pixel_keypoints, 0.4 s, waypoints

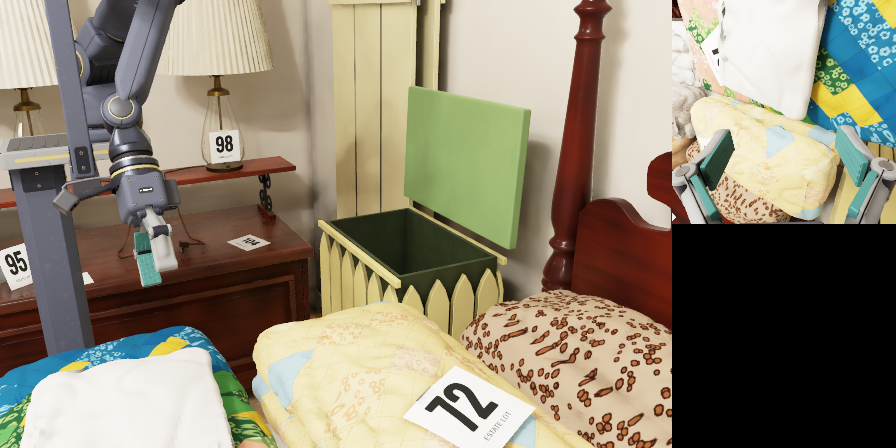R -228 71 793, 26 95 -15, -43 25 87, 96. Camera 1218, -2 -94 -33

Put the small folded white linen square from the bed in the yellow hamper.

R264501464280634457279645470
